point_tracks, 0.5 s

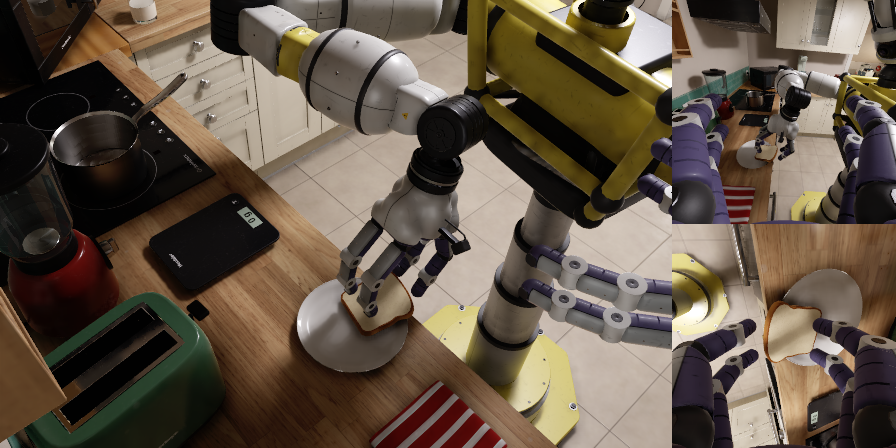R 93 112 1116, -25 77 59, -77 21 -60, 93, tips 29 -58 235, 29 61 235, -29 60 234, -29 -61 234. L 311 -3 700, -65 -52 55, 75 -53 39, 202, tips 29 117 235, 29 -117 234, -29 -117 234, -29 117 234. Camera 949, 0 -67 -75
0: (406.4, 234.7, 1.045)
1: (407.4, 276.2, 1.149)
2: (362.8, 292.9, 1.082)
3: (0.029, -0.058, 0.235)
4: (0.029, 0.061, 0.235)
5: (-0.029, 0.060, 0.234)
6: (-0.029, -0.061, 0.234)
10: (708.9, 279.6, 0.634)
11: (658.2, 172.5, 0.744)
12: (546.0, 274.1, 0.657)
13: (0.029, 0.117, 0.235)
14: (0.029, -0.117, 0.234)
15: (-0.029, -0.117, 0.234)
16: (-0.029, 0.117, 0.234)

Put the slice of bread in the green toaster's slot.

0: (414.2, 228.7, 1.062)
1: (404.7, 275.6, 1.154)
2: (374.1, 287.2, 1.090)
3: (0.029, -0.049, 0.235)
4: (0.029, 0.045, 0.235)
5: (-0.029, 0.044, 0.234)
6: (-0.029, -0.049, 0.235)
10: (709.0, 279.7, 0.634)
11: (658.2, 172.6, 0.744)
12: (546.1, 274.3, 0.657)
